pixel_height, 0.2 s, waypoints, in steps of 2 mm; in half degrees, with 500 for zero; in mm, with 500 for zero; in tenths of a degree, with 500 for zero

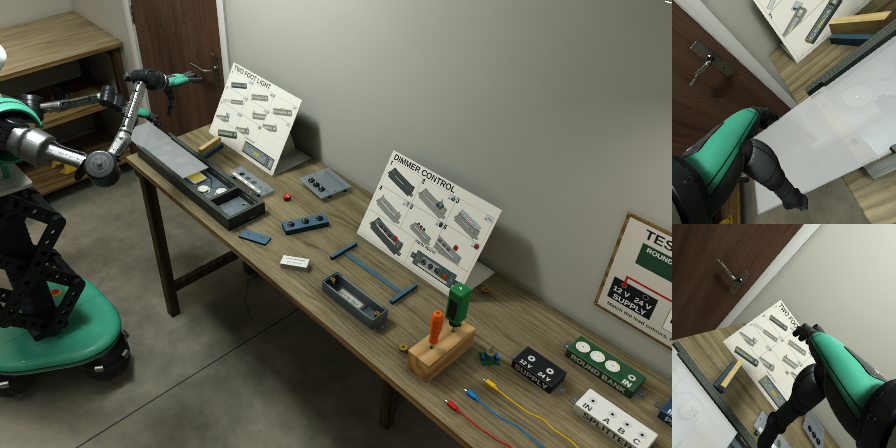R -516 1069 2032, 27 94 22, 41 -32 86, 96, tips 15 -36 106, 21 129 107, 4 130 108, -13 131 104, -30 123 86. L -739 1318 2217, 2 100 0, -75 2 -66, 96, tips 14 23 118, 20 -114 120, 4 -113 122, -12 -114 118, -28 -105 102. Base. Camera 2232, 1 62 78, 100 -2 0

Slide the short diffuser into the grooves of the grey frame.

R183099581500500500500t500500500i500500500m500500500r500500501l499502498 L148137457500500500500t501494502i501507502m500504501r500503501l500499499 B500500500
